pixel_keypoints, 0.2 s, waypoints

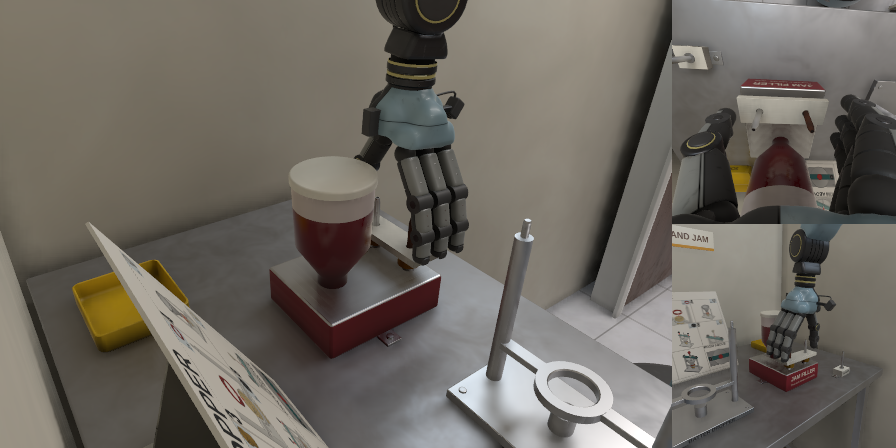R 80 -12 719, -5 89 45, 58 39 -71, 141, tips 0 -80 180, 30 84 180, 0 84 180, -30 84 180. Camera 1268, 1 -87 -50

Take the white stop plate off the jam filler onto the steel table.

R567362503520455508603528497t500490496i500503498m500503498r500503498
